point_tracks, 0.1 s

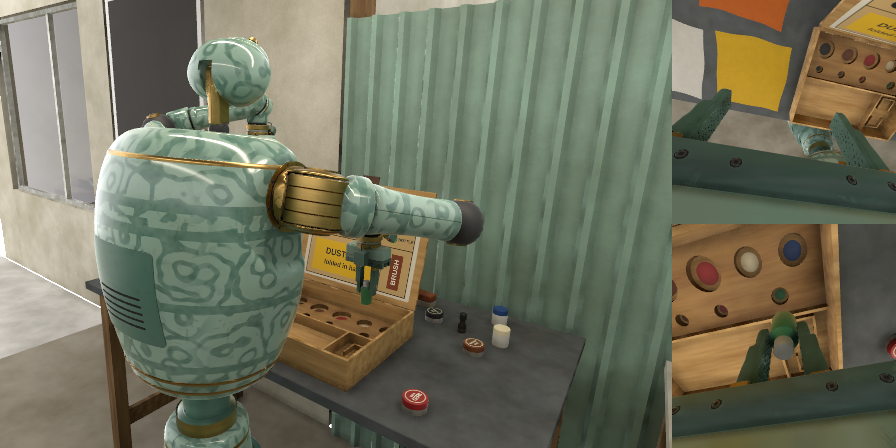R 80 172 1165, -3 97 24, 81 17 -56, 29. L -243 -153 1366, -4 97 23, 81 17 -56, 110. Base. Camera 599, 4 -97 -23
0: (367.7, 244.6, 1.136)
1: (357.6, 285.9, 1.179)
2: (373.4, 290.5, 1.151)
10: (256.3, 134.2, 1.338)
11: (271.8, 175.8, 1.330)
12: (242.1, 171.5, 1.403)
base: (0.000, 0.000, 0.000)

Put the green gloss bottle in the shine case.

0: (367.4, 245.9, 1.137)
1: (358.2, 287.3, 1.178)
2: (372.3, 291.5, 1.154)
10: (256.2, 134.1, 1.338)
11: (271.7, 175.8, 1.330)
12: (242.0, 171.5, 1.403)
